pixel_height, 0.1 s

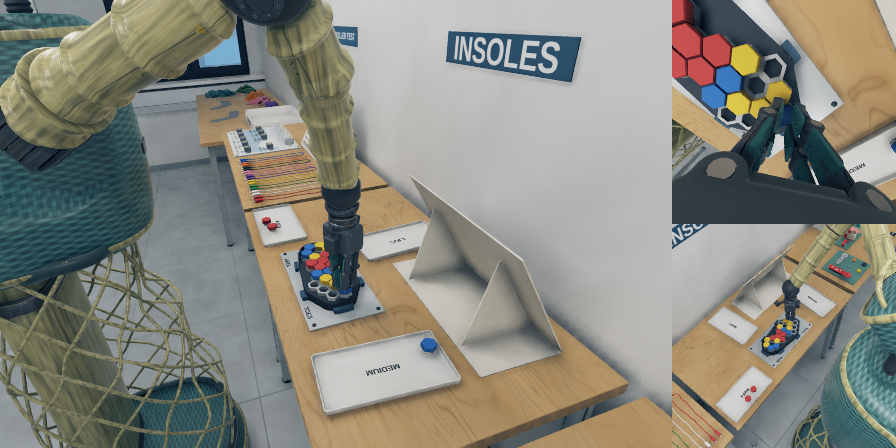R -5 564 776, -1 100 -1, 75 0 -66, 13. Base. Camera 641, -2 47 88, 100 4 0

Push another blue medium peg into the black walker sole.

R344278074 B500500500
